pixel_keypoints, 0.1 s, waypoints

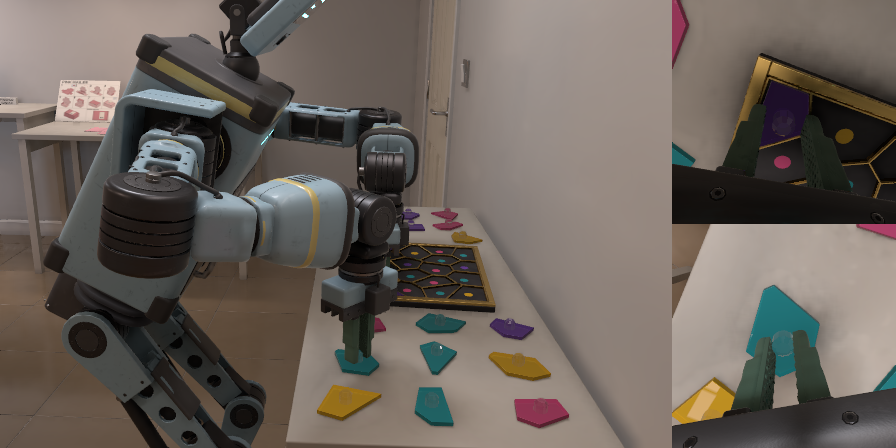R 33 187 935, -2 95 31, 72 -20 66, 16. L 84 108 1168, -1 96 29, -2 -29 96, 31. Base. Camera 472, 2 -96 -29

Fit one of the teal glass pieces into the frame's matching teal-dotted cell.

R523575501516690506525684494 L546491499543577499546593499 B500500500
